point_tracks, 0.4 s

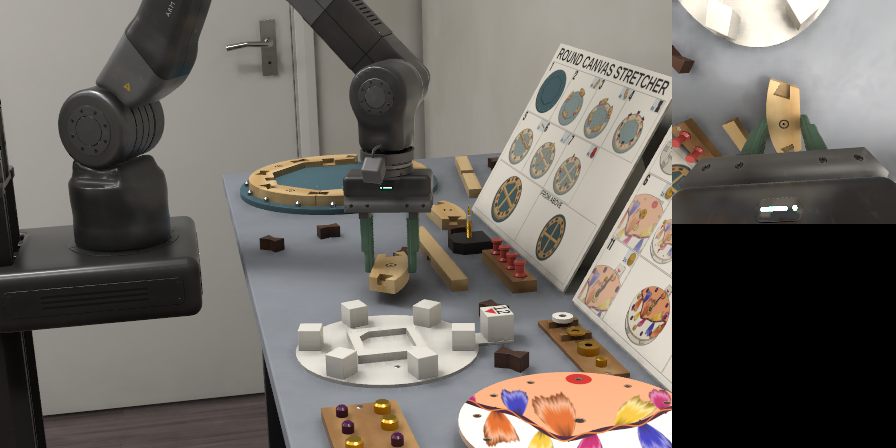R 72 50 1463, 4 96 27, -99 0 16, 45. Base. Camera 488, -5 -96 -27
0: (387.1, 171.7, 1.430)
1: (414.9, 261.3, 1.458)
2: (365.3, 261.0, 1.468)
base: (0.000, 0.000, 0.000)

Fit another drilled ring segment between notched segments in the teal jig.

0: (386.4, 126.7, 1.452)
1: (410.1, 216.0, 1.479)
2: (368.9, 215.7, 1.490)
